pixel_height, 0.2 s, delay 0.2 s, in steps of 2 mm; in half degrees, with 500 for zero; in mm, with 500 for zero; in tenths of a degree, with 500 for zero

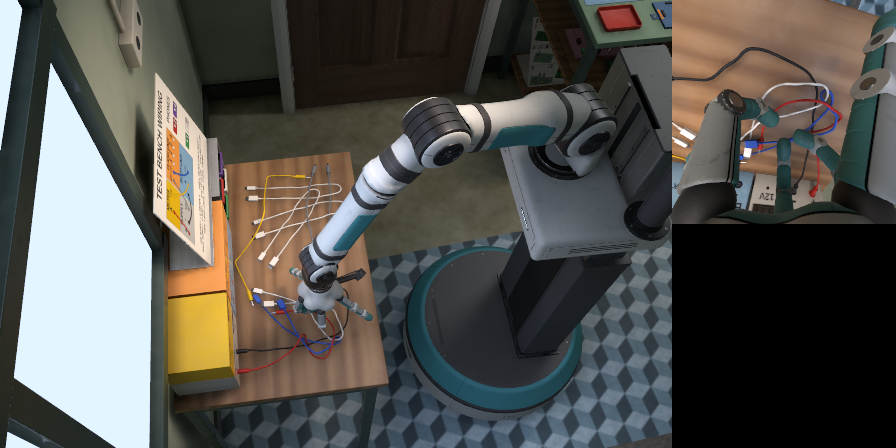R -42 1508 628, 0 100 1, -56 1 -83, 24, tips 0 -23 133, 113 -37 129, 11 15 132, -11 15 132, -112 -36 130. Base. Camera 2360, 0 87 50, 100 0 0

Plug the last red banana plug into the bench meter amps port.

R321311411500500500496t500503499i500501500m499498499r501499499l500500499 B500500500
